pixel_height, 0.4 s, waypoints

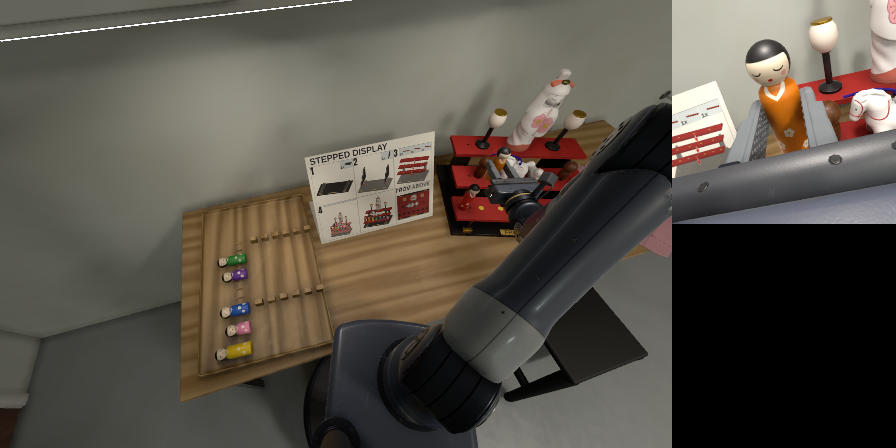R 445 541 542, -3 6 100, 100 -3 4, 31. Base. Head 6 57. Camera 825, 0 84 54, 100 0 0

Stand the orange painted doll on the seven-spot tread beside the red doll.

R498184200506508504469
